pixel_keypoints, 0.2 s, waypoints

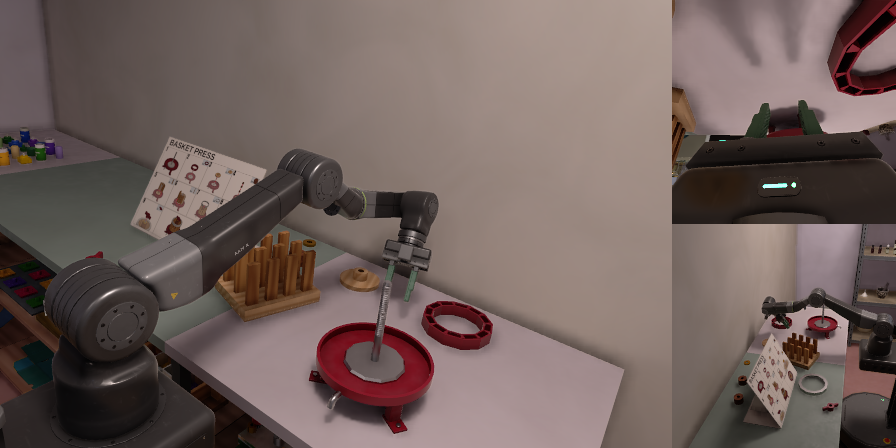R 145 167 1161, -29 94 -20, 93 23 -28, 40. Base. Camera 643, 11 -92 -38

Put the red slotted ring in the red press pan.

R573532500550599497574608500 B500500500
